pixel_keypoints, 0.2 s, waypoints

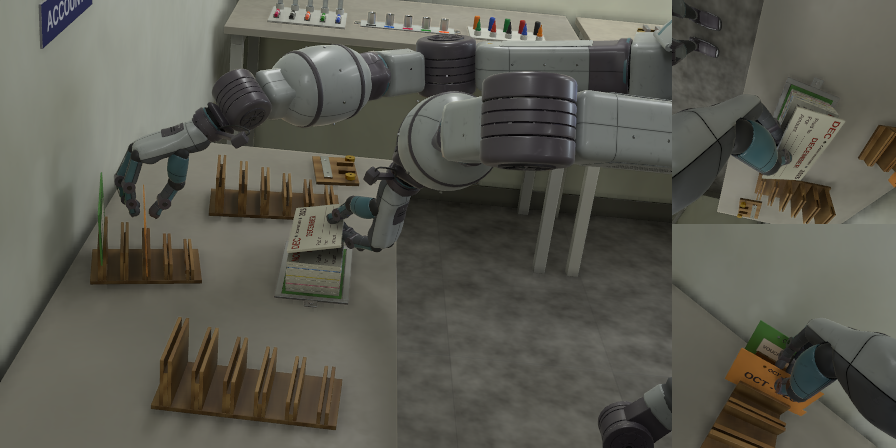R -334 -32 1857, -30 88 36, -94 -21 -27, 15, tips 21 40 153, 34 75 155, 9 76 155. L 2 0 1901, -73 1 68, -28 -92 -28, 0, tips 21 -48 152, 29 -66 154, 6 -66 154. Base. Camera 907, 8 -90 -42

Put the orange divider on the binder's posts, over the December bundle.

R326379501319475500302470501t500500500i500500500m500500500 L550499502498493502501509502t504467485i500525488m501511494 B500500500
